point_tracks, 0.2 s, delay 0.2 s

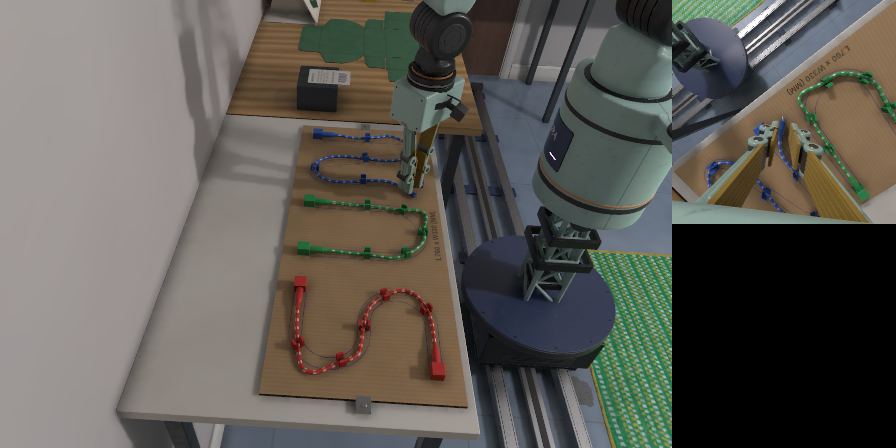R 167 -99 1130, -5 72 69, -74 44 -51, 20. Camera 757, 4 -72 -70
0: (419.2, 132.4, 1.047)
1: (416.5, 174.5, 1.141)
2: (404.4, 181.8, 1.120)

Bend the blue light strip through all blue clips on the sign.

0: (415.8, 138.4, 1.067)
1: (413.3, 179.2, 1.161)
2: (401.7, 186.6, 1.140)
